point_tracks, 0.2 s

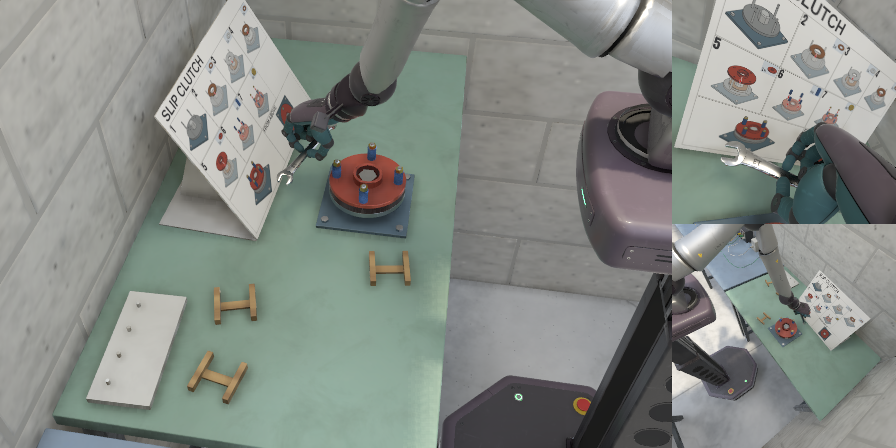R -55 -127 1366, -7 70 71, -80 -46 38, 2, tips 17 35 106, 18 59 108, 6 45 63, -10 43 56, -22 42 51. Base. Camera 1875, 0 -69 -73
0: (307.7, 100.6, 1.281)
1: (309.7, 156.5, 1.362)
2: (300.3, 151.4, 1.370)
3: (0.017, 0.035, 0.106)
4: (0.018, 0.059, 0.108)
5: (0.006, 0.045, 0.063)
6: (-0.010, 0.043, 0.056)
7: (-0.022, 0.042, 0.051)
base: (0.000, 0.000, 0.000)

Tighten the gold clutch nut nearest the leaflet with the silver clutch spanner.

0: (300.5, 114.6, 1.256)
1: (302.6, 170.2, 1.338)
2: (294.4, 164.8, 1.346)
3: (0.018, 0.039, 0.104)
4: (0.020, 0.054, 0.106)
5: (0.006, 0.044, 0.063)
6: (-0.011, 0.042, 0.057)
7: (-0.021, 0.042, 0.050)
